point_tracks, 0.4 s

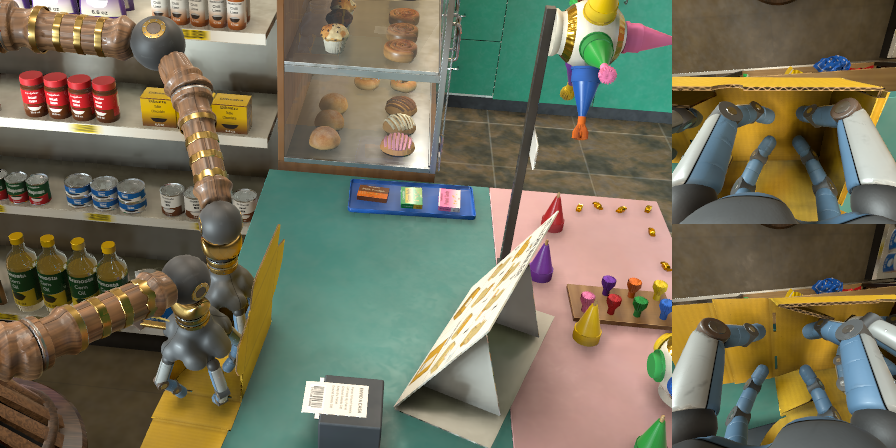R -249 290 1524, -1 70 71, 82 -40 40, 77, tips 0 -49 179, 49 0 179, 0 48 178, -49 0 179. L -226 227 1652, -5 81 58, -58 -50 65, 48, tips 0 37 178, 32 0 177, 0 -31 176, -31 0 177. Base. Camera 1140, 3 -83 -56
0: (196.3, 338.0, 1.439)
1: (180.5, 388.6, 1.504)
2: (226.3, 364.1, 1.543)
3: (0.000, -0.049, 0.179)
4: (0.049, 0.000, 0.179)
5: (0.000, 0.048, 0.178)
6: (-0.049, 0.000, 0.179)
10: (222.8, 288.8, 1.582)
11: (216.9, 324.0, 1.674)
12: (233.1, 343.5, 1.629)
13: (0.000, 0.037, 0.178)
14: (0.032, 0.000, 0.177)
15: (0.000, -0.031, 0.176)
16: (-0.031, 0.000, 0.177)
base: (0.000, 0.000, 0.000)

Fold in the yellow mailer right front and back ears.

0: (182.0, 358.1, 1.390)
1: (169.9, 403.0, 1.469)
2: (215.9, 376.5, 1.500)
3: (0.000, -0.046, 0.179)
4: (0.046, -0.001, 0.179)
5: (0.000, 0.047, 0.179)
6: (-0.046, 0.000, 0.179)
10: (223.6, 289.5, 1.583)
11: (217.0, 323.9, 1.676)
12: (234.4, 344.9, 1.629)
13: (0.000, 0.038, 0.179)
14: (0.038, 0.000, 0.179)
15: (0.000, -0.038, 0.179)
16: (-0.038, 0.000, 0.179)
base: (0.000, 0.000, -0.001)
